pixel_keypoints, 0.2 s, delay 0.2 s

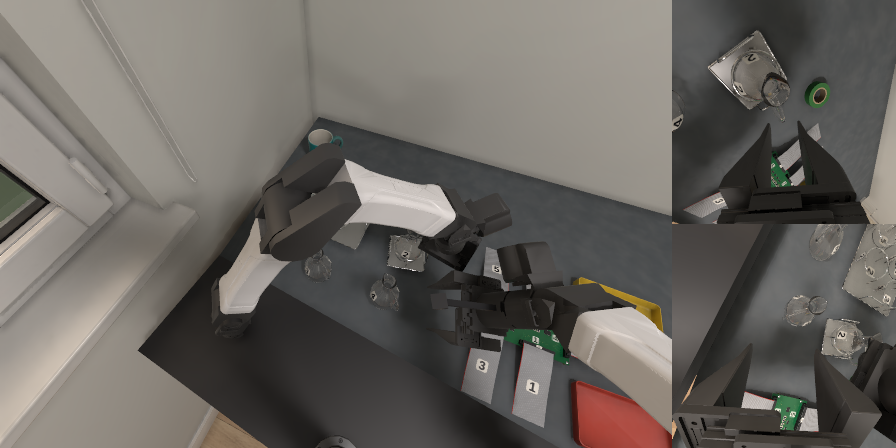R 185 160 573, -35 28 89, 13 -93 35, 75. L 225 35 706, 32 24 92, 54 -84 3, 32. Camera 1493, 0 -54 -84

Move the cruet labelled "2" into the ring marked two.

R644620500 L592507536598512531589536531
